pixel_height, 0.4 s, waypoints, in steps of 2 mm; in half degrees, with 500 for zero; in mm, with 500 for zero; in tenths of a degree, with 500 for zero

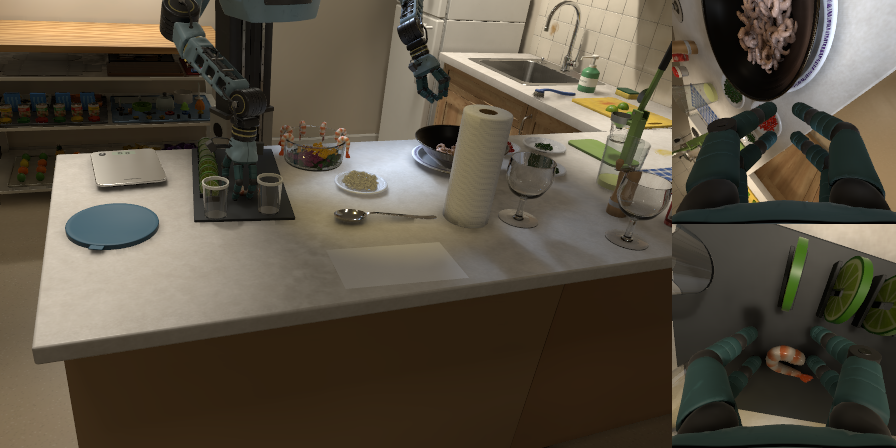R -189 635 1326, -9 100 -5, -47 0 89, 54, tips 18 -35 131, 19 35 132, -19 34 131, -19 -35 131. L 375 497 1846, 49 81 -32, -66 58 47, 15, tips 19 16 131, 19 -15 131, -19 -16 131, -19 15 131. Base. Camera 1570, 4 47 88, 100 -9 0

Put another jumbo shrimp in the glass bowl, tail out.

R237188467500500500475t500512500i500488500m500489500r500511500 L437095537t500500500i500500500m500500500r500500500 B500500500
